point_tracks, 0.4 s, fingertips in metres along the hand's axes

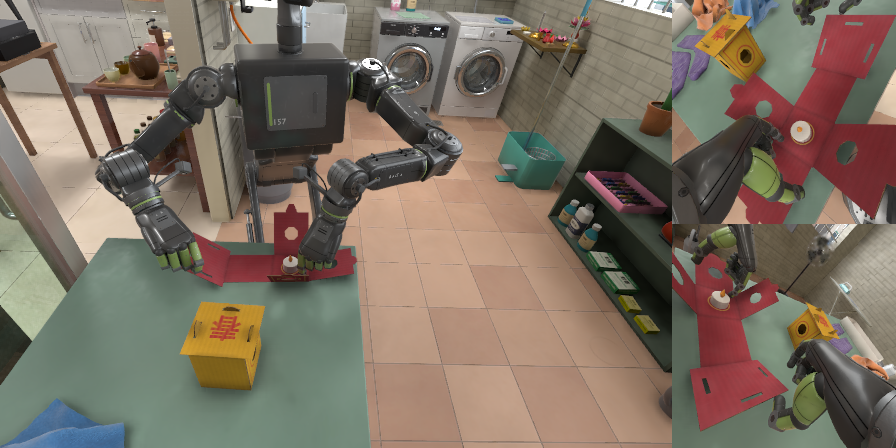R -310 89 739, 0 82 57, 76 37 -53, 28, tips 16 17 107, 16 77 107, 6 43 74, -10 40 66, -21 39 60. L -53 79 823, -7 50 86, 48 -74 47, 51, tips 15 -1 125, 15 -90 126, 6 -44 75, -10 -40 66, -21 -39 60. Base. Camera 619, 6 -77 -64
0: (171.5, 218.0, 0.670)
1: (180.2, 260.7, 0.751)
2: (192.7, 270.8, 0.726)
3 thumb: (0.016, 0.017, 0.107)
4 index: (0.016, 0.077, 0.107)
5 middle: (0.006, 0.043, 0.074)
6 ring: (-0.010, 0.040, 0.066)
7 little: (-0.021, 0.039, 0.060)
10: (312.8, 232.3, 0.719)
11: (319.6, 245.5, 0.839)
12: (304.1, 269.3, 0.806)
13 thumb: (0.015, -0.001, 0.125)
14 index: (0.015, -0.090, 0.126)
15 middle: (0.006, -0.044, 0.075)
16 ring: (-0.010, -0.040, 0.066)
17 little: (-0.021, -0.039, 0.060)
base: (0.000, 0.000, 0.000)

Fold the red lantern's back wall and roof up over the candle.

0: (206.9, 207.8, 0.659)
1: (197.7, 250.1, 0.735)
2: (211.8, 263.0, 0.714)
3 thumb: (0.019, 0.017, 0.106)
4 index: (0.017, 0.078, 0.107)
7 little: (-0.021, 0.039, 0.059)
10: (312.5, 234.4, 0.722)
11: (320.0, 245.7, 0.843)
12: (303.4, 271.2, 0.809)
13 thumb: (0.015, -0.001, 0.124)
14 index: (0.017, -0.099, 0.124)
16 ring: (-0.010, -0.041, 0.066)
